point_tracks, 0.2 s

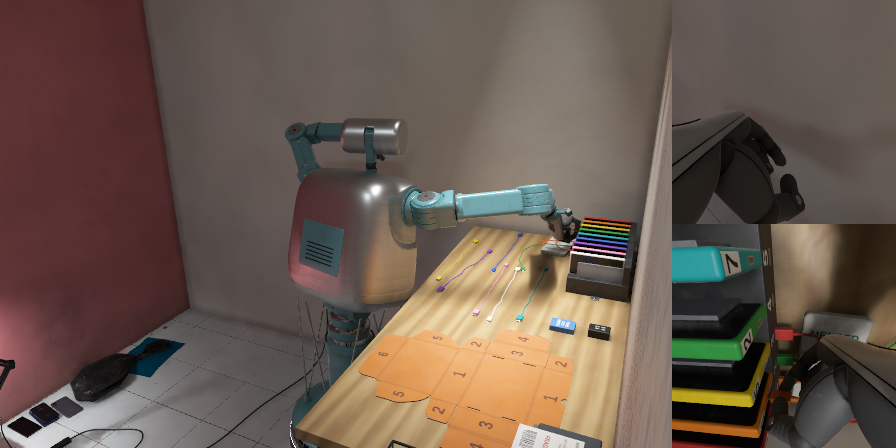R 865 22 1949, 94 -1 34, -15 89 44, 2, tips 17 34 107, 18 57 109, 6 45 63. L 182 -263 2244, 59 63 51, 44 28 -85, 5, tips 18 -32 106, 18 -62 108, 6 -43 74. Base. Camera 804, -5 -94 -34
0: (550.2, 229.5, 1.908)
1: (578.4, 226.5, 1.944)
2: (576.3, 231.8, 1.953)
3: (0.017, 0.034, 0.107)
4: (0.018, 0.057, 0.109)
5: (0.006, 0.045, 0.063)
10: (363.0, 138.4, 2.183)
11: (381.0, 159.6, 2.233)
12: (377.9, 158.4, 2.255)
13: (0.018, -0.032, 0.106)
14: (0.018, -0.062, 0.108)
15: (0.006, -0.043, 0.074)
base: (0.000, 0.000, 0.000)

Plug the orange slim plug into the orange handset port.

0: (551.3, 230.1, 1.907)
1: (579.4, 227.6, 1.943)
2: (577.4, 232.5, 1.952)
3: (0.022, 0.061, 0.087)
4: (0.024, 0.032, 0.088)
5: (0.006, 0.045, 0.064)
10: (363.2, 138.4, 2.183)
11: (381.3, 159.6, 2.233)
12: (378.1, 158.4, 2.255)
13: (0.018, -0.033, 0.107)
14: (0.018, -0.063, 0.107)
15: (0.006, -0.043, 0.073)
